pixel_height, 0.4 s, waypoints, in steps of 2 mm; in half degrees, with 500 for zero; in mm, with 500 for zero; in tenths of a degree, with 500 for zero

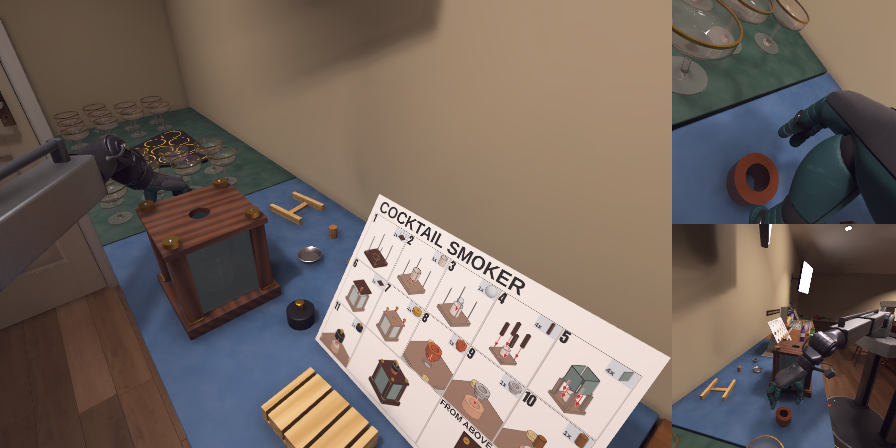R -420 511 817, 0 100 0, 47 0 88, 72, tips 15 4 122, 24 91 123, 6 91 123, -8 31 78, -18 32 70. Base. Camera 1457, -1 56 83, 100 2 0

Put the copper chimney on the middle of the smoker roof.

R177228448500500500501t500500500i500500500m500500500r500500499l500501500 B500500500
